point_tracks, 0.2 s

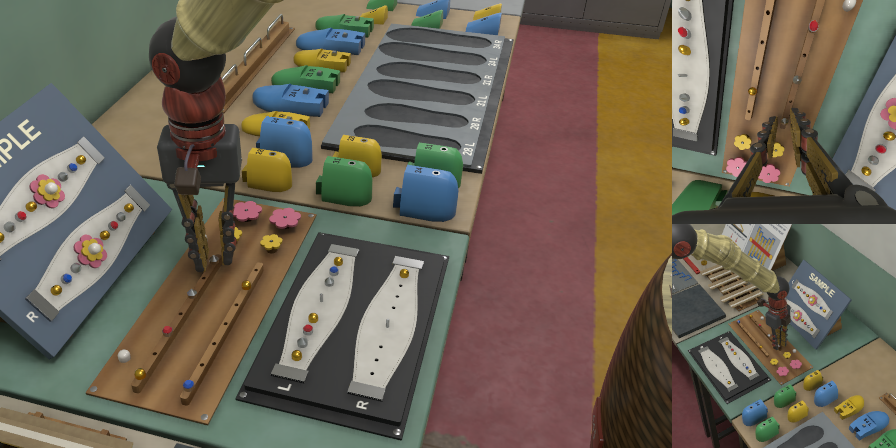R -162 34 955, 0 79 61, -100 2 -2, 21. Camera 651, 0 -79 -62
0: (202.7, 173.8, 0.881)
1: (228.1, 248.7, 0.955)
2: (197.4, 249.2, 0.954)

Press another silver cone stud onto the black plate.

0: (202.7, 173.8, 0.881)
1: (220.3, 248.8, 0.955)
2: (205.1, 249.1, 0.955)
